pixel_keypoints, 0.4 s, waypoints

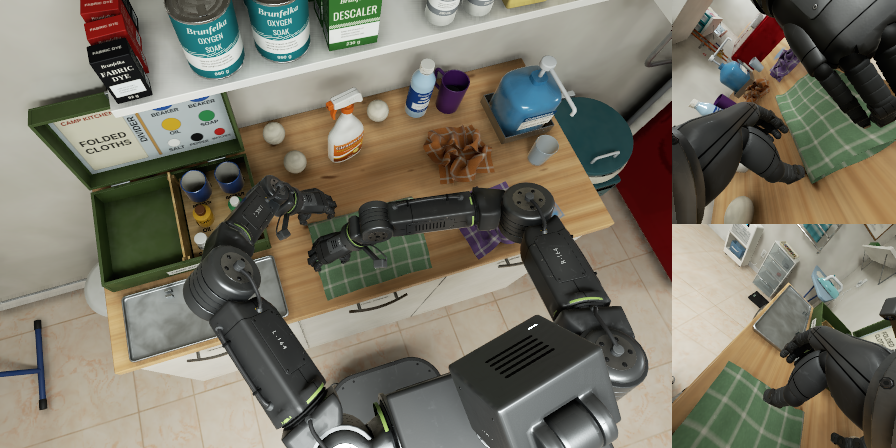R -12 95 1097, -2 37 93, -97 23 -11, 49, tips 13 9 104, 17 70 105, 3 70 105, -11 71 102, -23 72 92. L -47 -14 1139, 1 36 93, -95 31 -11, 49, tips 13 -8 104, 18 -70 105, 3 -70 105, -11 -71 102, -23 -72 92. Base. Camera 2077, 1 -37 -93

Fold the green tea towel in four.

R495551577508567569480577569t500500500i500500500m500500500r500500500l500500500 L479481574t500500500i500501500m500500500r500501500l500500500 B500500500
